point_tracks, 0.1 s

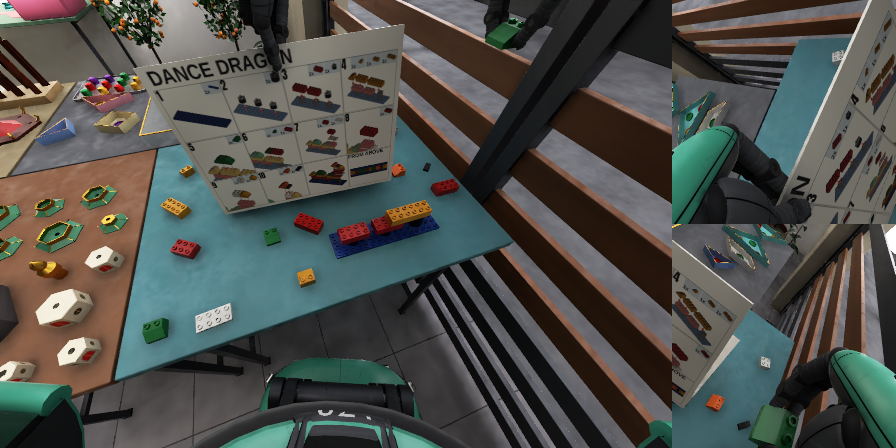R 225 -251 290, 1 57 82, -29 -78 55, 26, tips 15 25 124, 23 66 125, 5 66 125, -10 43 56, -22 42 51. L -99 -266 361, -5 70 71, -33 66 -67, 0, tips 24 -39 125, 23 -52 126, 5 -43 120, -10 -43 56, -22 -42 51. Base. Head 3 44. Camera 1227, -1 -57 -82
0: (597.6, -151.9, 0.191)
1: (522.4, 34.2, 0.277)
2: (496.9, 23.4, 0.302)
3: (0.015, 0.025, 0.124)
4: (0.023, 0.066, 0.125)
5: (0.005, 0.066, 0.125)
6: (-0.010, 0.043, 0.056)
7: (-0.022, 0.042, 0.051)
10: (259.1, -61.8, 0.275)
11: (270.1, 59.0, 0.354)
12: (276.5, 56.9, 0.367)
13: (0.024, -0.039, 0.125)
14: (0.023, -0.052, 0.126)
15: (0.005, -0.043, 0.120)
16: (-0.010, -0.043, 0.056)
17: (-0.022, -0.042, 0.051)
base: (0.000, 0.000, 0.000)
head: (0.052, 0.768)

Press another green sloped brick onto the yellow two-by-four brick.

0: (597.9, -152.4, 0.191)
1: (518.1, 32.2, 0.281)
2: (500.9, 24.9, 0.298)
3: (0.017, 0.053, 0.115)
4: (0.022, 0.051, 0.121)
5: (0.005, 0.052, 0.119)
6: (-0.010, 0.044, 0.055)
7: (-0.021, 0.041, 0.051)
10: (258.8, -62.9, 0.274)
11: (270.0, 58.4, 0.353)
12: (276.4, 56.4, 0.366)
13: (0.008, -0.067, 0.111)
14: (0.021, -0.041, 0.122)
15: (0.005, -0.035, 0.114)
17: (-0.021, -0.041, 0.052)
